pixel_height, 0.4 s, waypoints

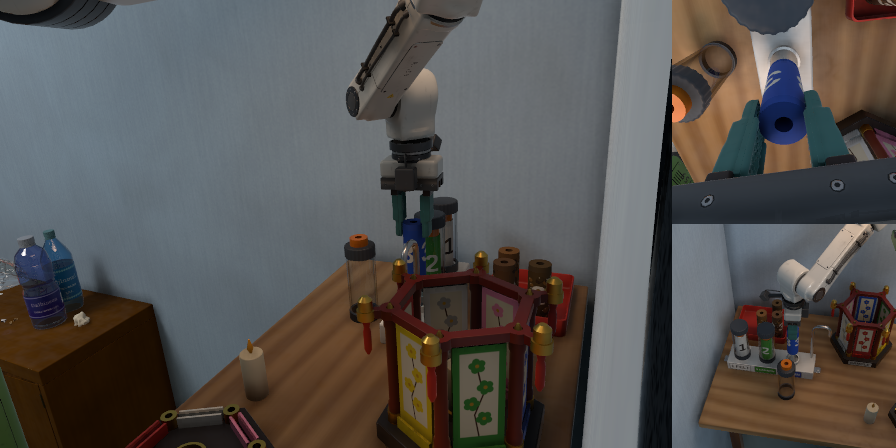R 109 297 820, 0 100 0, 92 0 -39, 35. Base. Camera 490, -3 32 95, 100 9 0

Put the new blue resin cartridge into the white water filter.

R414254142500500500466 B500500500
